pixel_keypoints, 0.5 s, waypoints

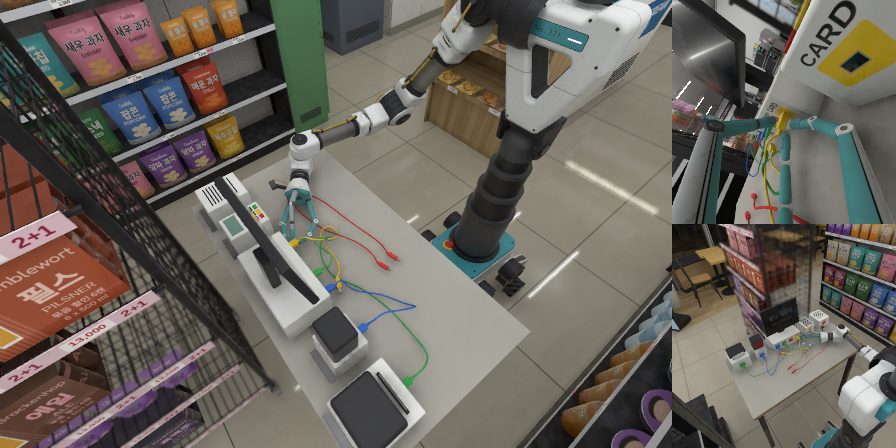R -115 43 926, 0 84 -54, 13 53 84, 21, tips 0 -20 198, 11 10 198, -11 10 198. Base. Camera 801, -6 -60 -80

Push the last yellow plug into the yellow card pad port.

R471439466470488473470500485t500499501i506501501m494501502 B500500500
